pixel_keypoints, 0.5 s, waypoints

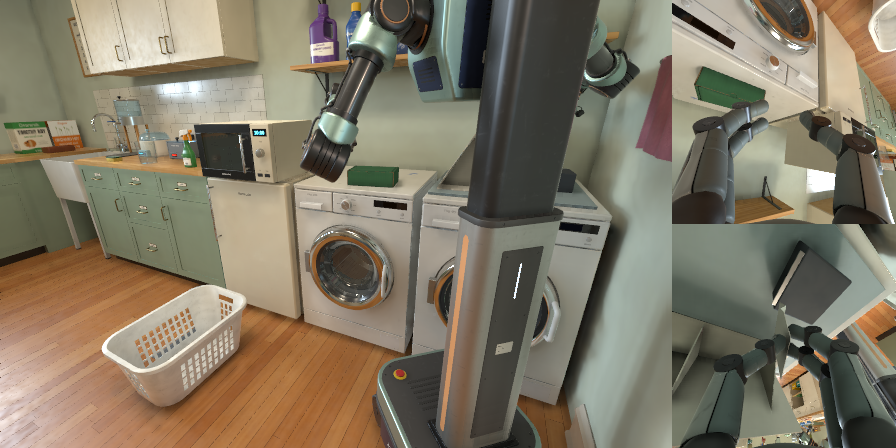R 882 -358 1260, -30 93 20, 16 26 -95, 0, tips 0 -6 144, 12 11 146, -12 6 146. L 12 -272 1132, -4 46 89, -98 14 -12, 34, tips 0 26 145, 12 -25 146, -12 -25 147. Base. Camera 1195, -3 -94 -35

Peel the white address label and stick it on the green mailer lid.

R717323509708368512712368512t500504499i500496499m500495498 L504352500494389499511387501t500500500i500500500m500500500
